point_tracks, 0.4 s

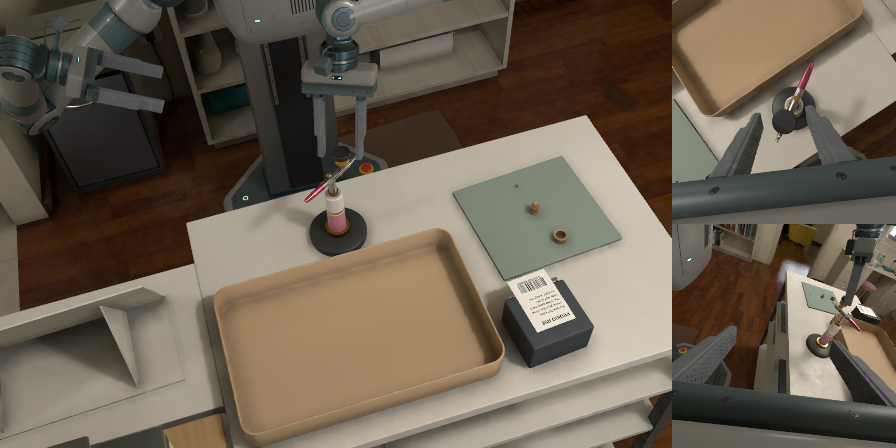R -352 -267 1536, 93 15 34, 18 62 -77, 128. L 8 -137 1458, 1 85 52, -98 -9 17, 60. Base. Camera 2189, -8 -60 -80
0: (92.6, 73.7, 1.495)
1: (155.5, 69.3, 1.592)
2: (156.0, 105.8, 1.479)
10: (338.8, 88.7, 1.395)
11: (318.7, 147.8, 1.464)
12: (360.6, 150.9, 1.451)
base: (0.000, 0.000, 0.000)

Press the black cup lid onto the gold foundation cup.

0: (92.6, 73.7, 1.494)
1: (155.5, 69.4, 1.592)
2: (156.1, 105.9, 1.479)
10: (338.9, 86.6, 1.390)
11: (315.9, 145.4, 1.461)
12: (363.4, 149.0, 1.446)
